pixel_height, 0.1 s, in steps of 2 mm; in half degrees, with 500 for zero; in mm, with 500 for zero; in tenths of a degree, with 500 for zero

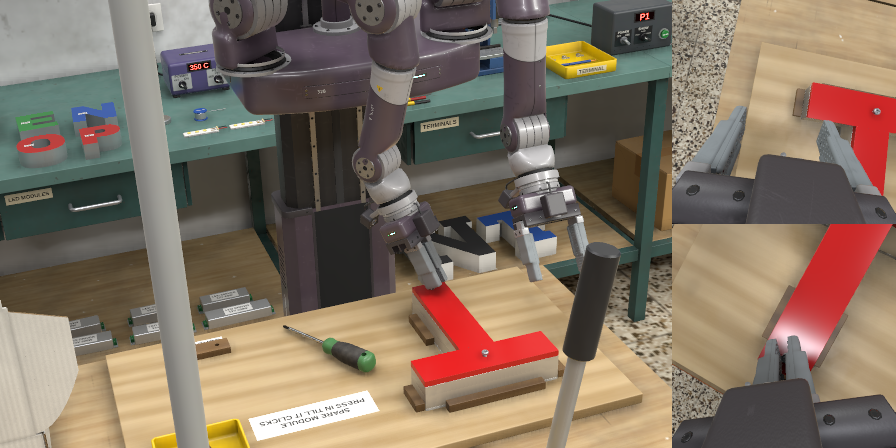R 119 900 1520, 40 87 -28, -56 -1 -83, 10. L 307 833 1419, 18 82 -54, -95 0 -32, 76. Base. Camera 1854, -2 46 89, 100 5 0

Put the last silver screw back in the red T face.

R434278477500500500490 L558267511500500500500
